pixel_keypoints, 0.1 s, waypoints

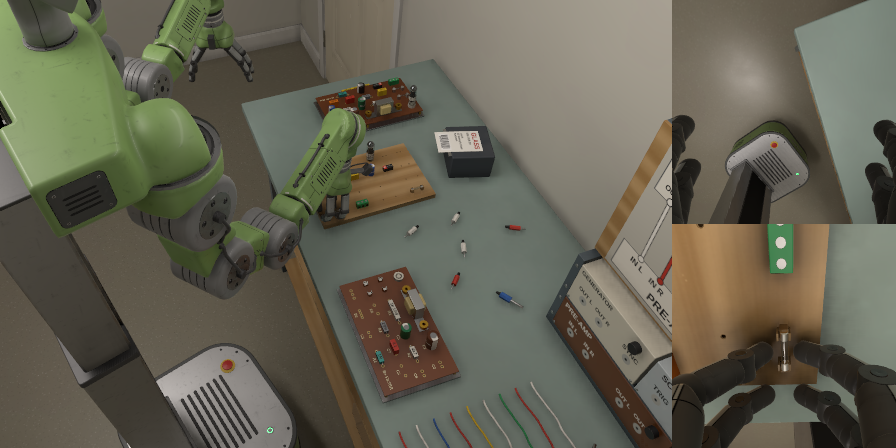R -17 -33 1439, -13 67 73, 34 72 -60, 14, tips 18 -15 147, 18 15 147, -18 15 146, -18 -15 147. L -296 -391 1530, 1 63 78, 100 0 -1, 126, tips 18 74 147, 18 -74 147, -18 -74 147, -18 74 147. Base. Camera 1124, -1 -63 -77

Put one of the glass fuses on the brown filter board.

R498426501491474498493484503t500505500i500495500m500496500r500505500 L378213500 B500500500
